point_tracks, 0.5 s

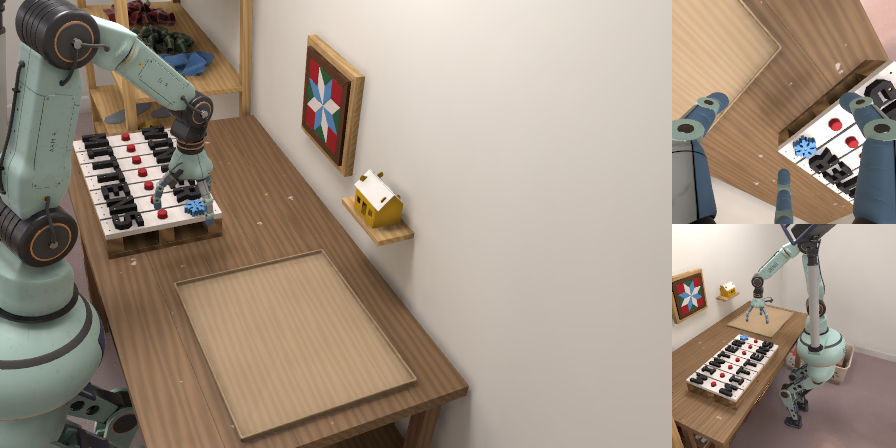R -335 -47 1550, -12 80 59, -66 -51 55, 134, tips 0 -75 147, 65 37 147, -65 37 147. Base. Camera 1077, 9 -81 -58
0: (189.9, 158.5, 1.478)
1: (208.9, 219.4, 1.507)
2: (173.2, 186.7, 1.593)
3: (0.000, -0.075, 0.147)
4: (0.065, 0.037, 0.147)
5: (-0.065, 0.037, 0.147)
base: (0.000, 0.000, 0.000)

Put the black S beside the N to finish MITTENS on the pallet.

0: (243.9, 164.0, 1.465)
1: (262.6, 225.3, 1.492)
2: (223.7, 192.6, 1.579)
4: (0.065, 0.038, 0.146)
5: (-0.065, 0.038, 0.146)
